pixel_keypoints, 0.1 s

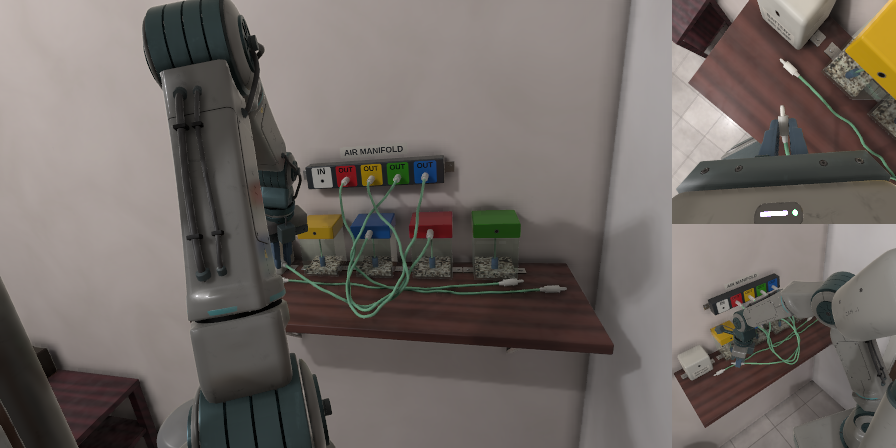R -121 83 876, -2 84 54, 86 -26 44, 13. Camera 459, -12 -94 -33

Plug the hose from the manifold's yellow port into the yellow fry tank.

R443475496445545504453541494
